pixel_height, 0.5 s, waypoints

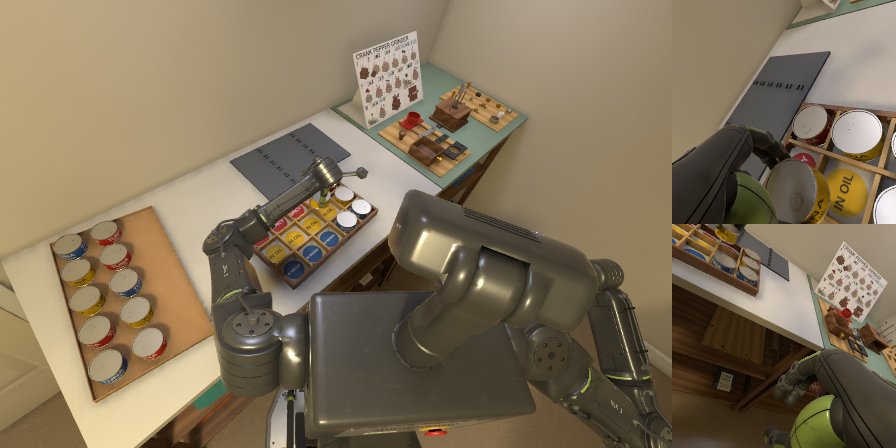R 538 707 406, -5 100 7, -44 -8 89, 28, tips 15 25 124, 24 68 125, 6 69 125, -10 40 66, -22 39 59. L 36 751 673, -1 100 -1, 20 -1 -98, 59, tips 15 -8 124, 24 -83 125, 6 -82 125, -10 -42 56, -22 -41 51. Base. Camera 851, 9 80 60, 99 -12 0

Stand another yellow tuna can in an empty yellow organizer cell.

R502271144500500500501t500500500i500500500m500500500r500500500l500500500 L329194092500501500486t501482499i499508499m500509498r500500500l500500500 B500500500
